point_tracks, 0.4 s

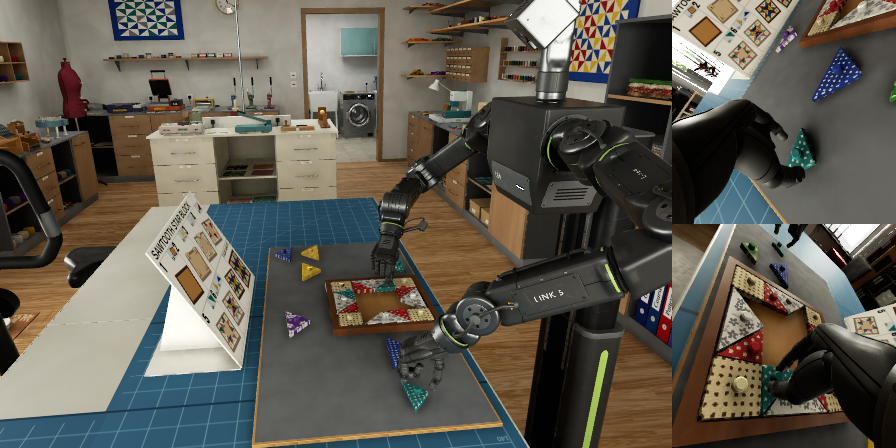R 138 148 1243, 1 94 33, -39 31 -87, 6, tips 13 25 105, 13 51 106, 6 37 57, -8 35 51, -18 34 45. L 147 281 850, 2 94 33, 91 12 -40, 24, tips 13 -14 104, 13 -64 105, 5 -37 63, -8 -34 55, -18 -33 50. Base. Camera 597, -2 -94 -33
0: (388.9, 236.7, 1.204)
1: (389.3, 277.4, 1.255)
2: (386.4, 281.6, 1.232)
3: (0.013, 0.025, 0.105)
4: (0.013, 0.051, 0.106)
5: (0.006, 0.037, 0.057)
6: (-0.008, 0.035, 0.051)
7: (-0.018, 0.034, 0.045)
10: (420.2, 321.3, 0.810)
11: (429.5, 383.1, 0.841)
12: (405.4, 376.8, 0.859)
13: (0.013, -0.014, 0.104)
14: (0.013, -0.064, 0.105)
15: (0.005, -0.037, 0.063)
16: (-0.008, -0.034, 0.055)
17: (-0.018, -0.033, 0.050)
base: (0.000, 0.000, 0.000)

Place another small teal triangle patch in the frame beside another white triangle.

0: (389.5, 226.8, 1.205)
1: (390.7, 266.7, 1.263)
2: (386.2, 273.2, 1.227)
3: (0.012, 0.014, 0.105)
4: (0.012, 0.065, 0.106)
5: (0.006, 0.037, 0.059)
6: (-0.008, 0.034, 0.054)
7: (-0.018, 0.034, 0.046)
10: (420.2, 321.2, 0.810)
11: (429.4, 382.9, 0.841)
12: (405.4, 376.7, 0.859)
14: (0.012, -0.065, 0.105)
15: (0.005, -0.037, 0.062)
17: (-0.017, -0.033, 0.050)
